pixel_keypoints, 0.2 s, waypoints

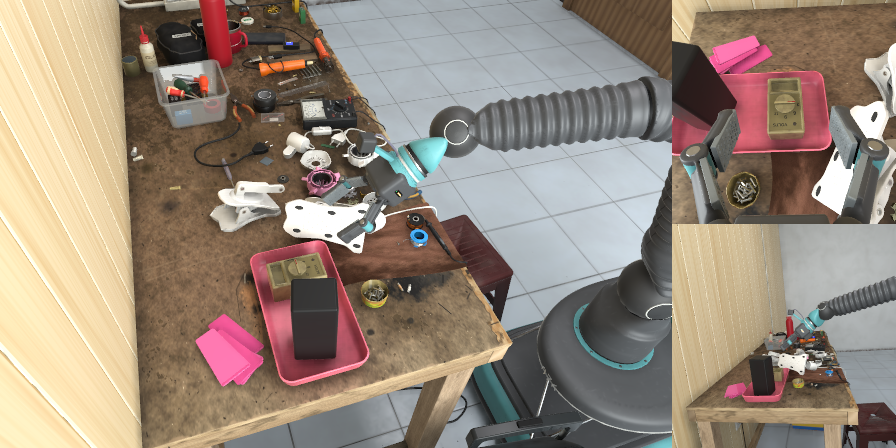R 0 -12 828, -79 56 25, -30 -71 64, 78. Camera 765, 3 -68 -73

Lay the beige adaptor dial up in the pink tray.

R559423498509519498491458498
